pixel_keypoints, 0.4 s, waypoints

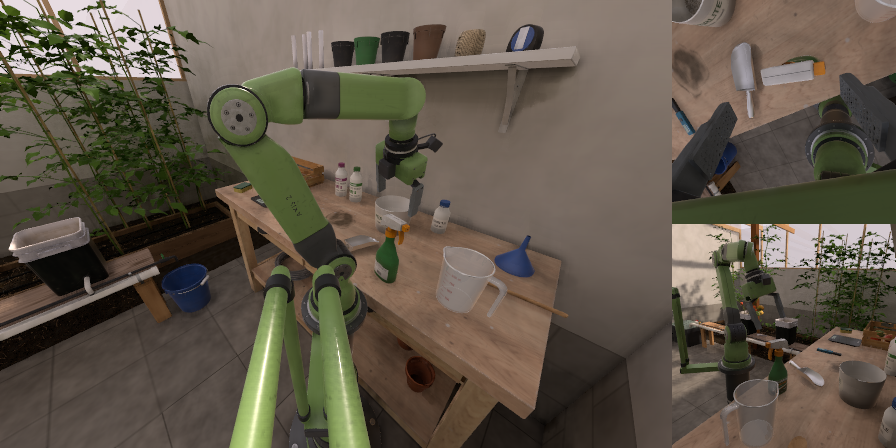R 152 -66 567, 15 62 77, 53 61 -59, 104. Camera 530, 0 -86 -51

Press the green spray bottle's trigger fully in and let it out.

R559411517541449513575489515
